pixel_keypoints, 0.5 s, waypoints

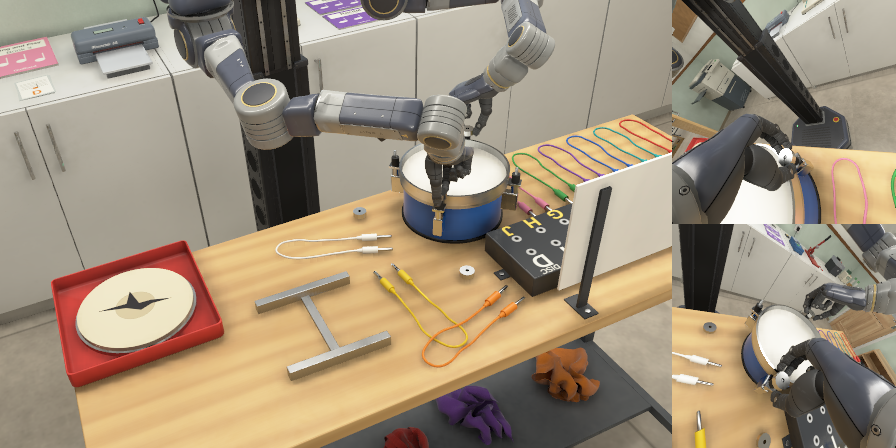R 190 -59 1276, 6 80 60, 26 -59 76, 30, tips 15 24 124, 24 70 125, 6 70 126, -10 40 66, -21 39 60. L 278 -202 1457, 5 80 60, 86 27 -44, 19, tips 15 -30 124, 23 -63 125, 6 -64 125, -10 -43 56, -22 -42 51. Base. Camera 866, -6 -80 -60

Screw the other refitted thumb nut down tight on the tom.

R603366500599457508603445492t500512500i500487500m500487500r500500500l500500500 L634277500641358501620354499t500501500i500499500m500499500r500500500l500500500
